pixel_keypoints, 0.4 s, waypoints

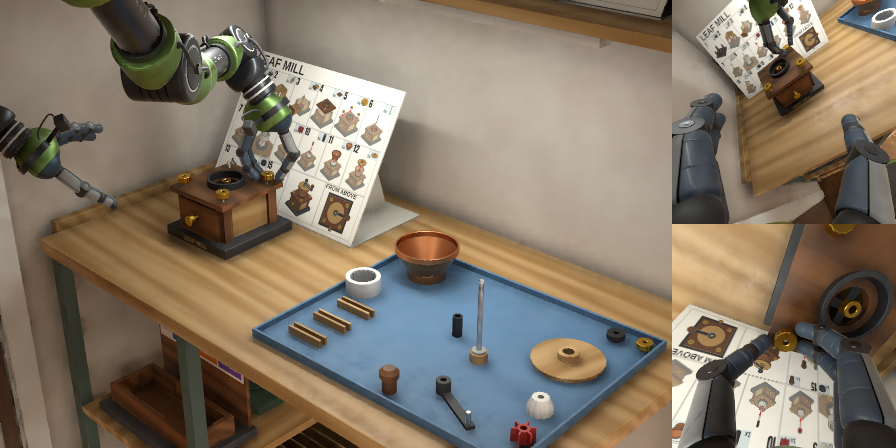R -126 -96 1937, -2 90 44, -95 -15 26, 26, tips 0 -23 145, 12 21 147, -12 21 146. L -398 -98 1755, 70 15 70, 30 82 -48, 126, tips 0 75 145, 12 -74 147, -12 -74 147. Base. Camera 880, -3 -90 -44

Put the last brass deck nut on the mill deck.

R432324497445417497419411498t500499500i500502500m500502500 L201391500i500500500m500500500 B500501500
